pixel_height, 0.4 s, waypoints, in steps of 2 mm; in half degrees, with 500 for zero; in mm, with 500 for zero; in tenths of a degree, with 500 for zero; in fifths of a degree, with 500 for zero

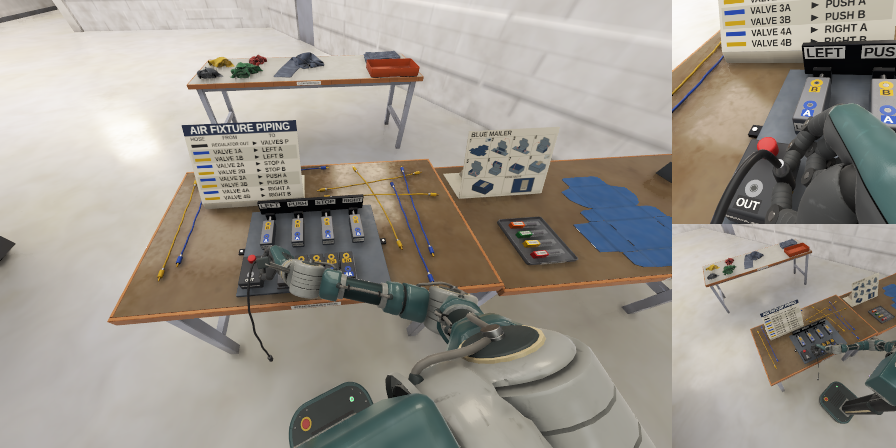R -225 599 320, -72 69 -6, -8 0 100, 2, tips 17 35 107, 19 60 108, 6 43 68, -9 40 61, -19 36 57. Base. Head -23 50. Camera 1561, 0 77 63, 100 0 0

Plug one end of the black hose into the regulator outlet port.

R260268481500500500499t504523484i504477483m500500501r500500500l501500500 B500500500 E500499
